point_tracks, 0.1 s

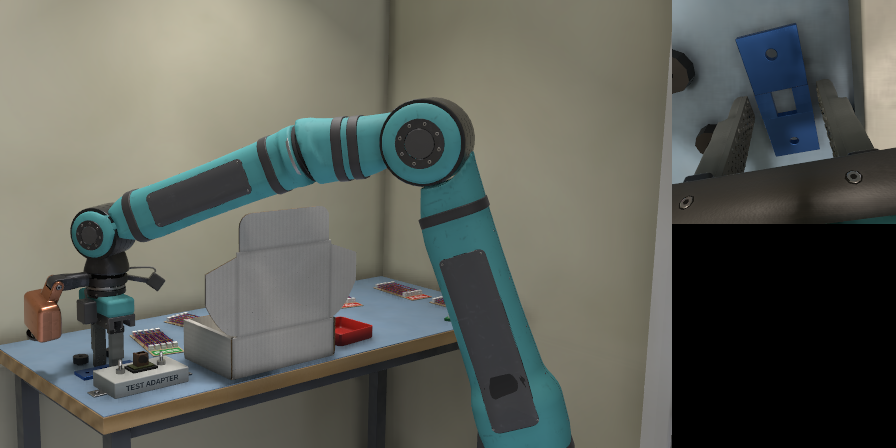R -378 231 1501, -2 99 17, 64 14 -75, 48. Camera 498, 2 -99 -17
0: (105.0, 292.1, 1.481)
1: (97.5, 357.5, 1.527)
2: (116.3, 368.0, 1.476)

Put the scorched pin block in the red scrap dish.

0: (104.9, 276.4, 1.475)
1: (97.4, 342.6, 1.521)
2: (116.3, 352.7, 1.470)
